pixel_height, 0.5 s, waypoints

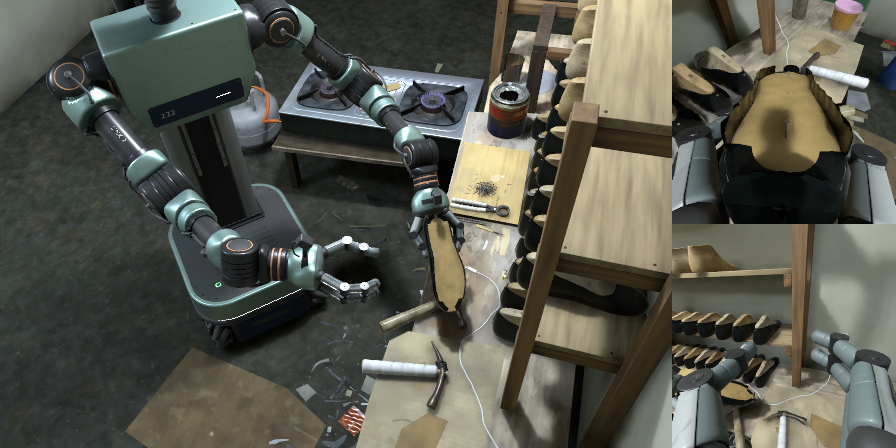R -22 857 647, 99 10 -6, -6 -2 -100, 60, tips 0 -39 145, 12 38 147, -12 38 146. L 139 1140 908, 14 62 -77, -98 0 -18, 54, tips 0 35 145, 12 -39 146, -12 -34 147. Camera 1281, -7 75 66, 100 10 0

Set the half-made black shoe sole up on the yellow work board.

R368249478500500500499t500500500i500501500m500500500 L439248144500500500485t500476494i500519497m500520495
